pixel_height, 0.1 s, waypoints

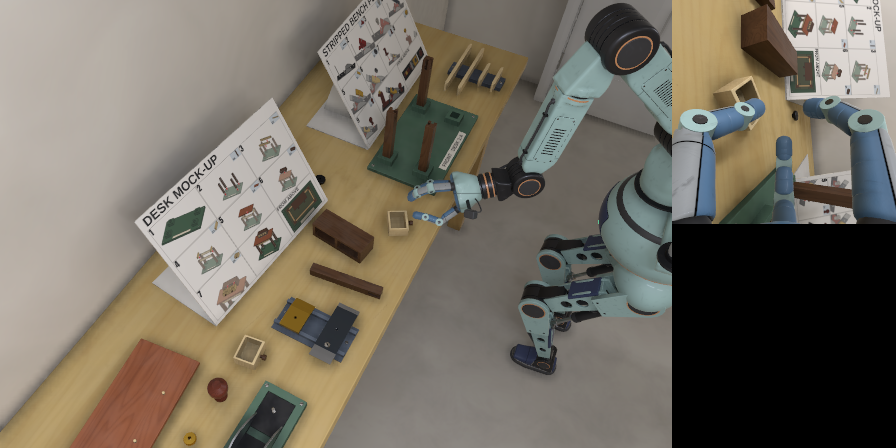R 192 1085 864, -95 29 -6, -25 -66 70, 42, tips 0 -29 146, 25 14 146, -25 15 147. Base. Camera 1167, 0 80 59, 100 -1 0

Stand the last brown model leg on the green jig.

R407213082526478494501t500500500i500500500m499501500 B500500500
